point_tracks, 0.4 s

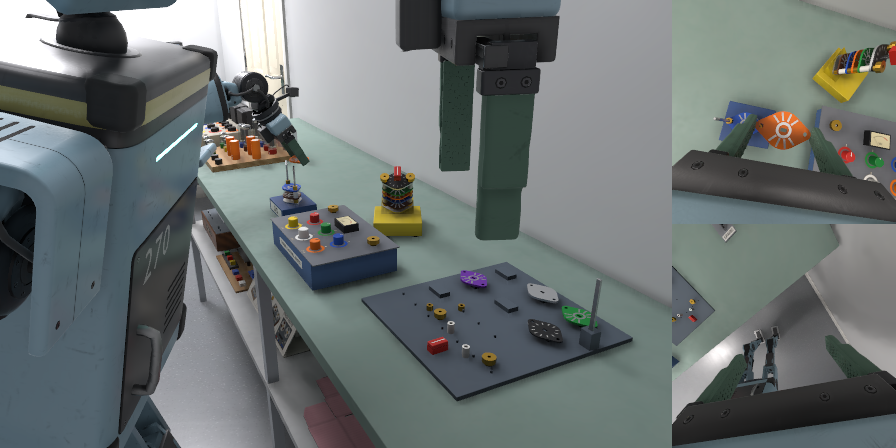R 82 -27 340, 4 93 38, -2 38 -93, 110. L -95 -169 1415, 50 71 49, 39 32 -86, 74. Base. Camera 547, -4 -93 -37
0: (482.9, -42.1, 0.295)
1: (452.7, 150.3, 0.401)
2: (499.0, 218.0, 0.280)
10: (270.2, 116.4, 1.356)
11: (303.4, 159.4, 1.375)
12: (291.1, 151.2, 1.456)
base: (0.000, 0.000, 0.000)

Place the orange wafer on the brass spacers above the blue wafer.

0: (482.9, -42.3, 0.295)
1: (452.7, 150.1, 0.401)
2: (499.0, 217.7, 0.280)
10: (254.3, 115.5, 1.410)
11: (286.2, 156.7, 1.430)
12: (275.6, 149.2, 1.507)
